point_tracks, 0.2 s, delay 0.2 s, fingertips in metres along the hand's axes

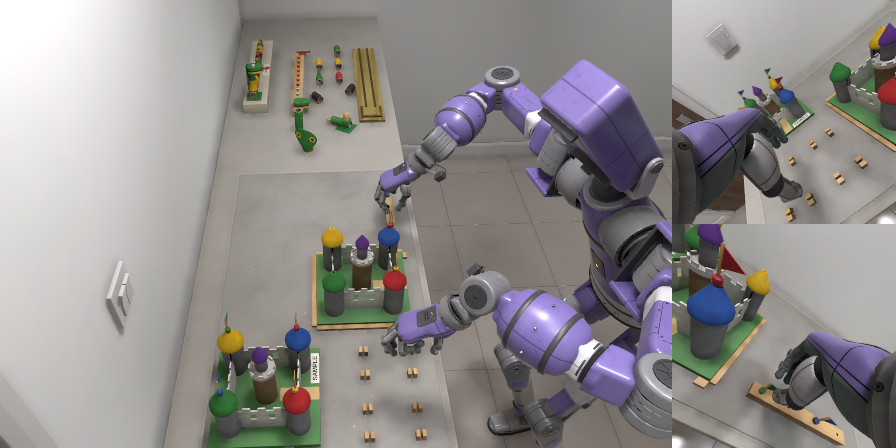R 154 -46 1553, 2 72 69, -100 1 1, 15, tips 15 32 124, 24 61 126, 7 62 125, -10 40 66. L 152 243 1124, 2 72 70, 100 3 -6, 63, tips 15 -8 124, 23 -86 125, 6 -86 125, -10 -40 66. Base. Camera 1976, -2 -72 -69
0: (394.4, 171.3, 1.469)
1: (398.3, 206.0, 1.552)
2: (385.4, 206.2, 1.553)
3 thumb: (0.015, 0.032, 0.124)
4 index: (0.024, 0.061, 0.126)
5 middle: (0.007, 0.062, 0.125)
6 ring: (-0.010, 0.040, 0.066)
10: (418.2, 309.5, 1.040)
11: (434.5, 348.2, 1.121)
12: (391.5, 346.2, 1.126)
13 thumb: (0.015, -0.008, 0.124)
14 index: (0.023, -0.086, 0.125)
15 middle: (0.006, -0.086, 0.125)
16 ring: (-0.010, -0.040, 0.066)
base: (0.000, 0.000, 0.000)

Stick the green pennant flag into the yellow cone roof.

0: (394.0, 177.8, 1.485)
1: (395.8, 211.9, 1.568)
2: (387.2, 211.9, 1.568)
3 thumb: (0.015, 0.037, 0.124)
4 index: (0.024, 0.055, 0.126)
5 middle: (0.007, 0.057, 0.125)
10: (418.1, 309.5, 1.040)
11: (434.6, 348.2, 1.121)
12: (391.4, 346.2, 1.126)
15 middle: (0.006, -0.085, 0.125)
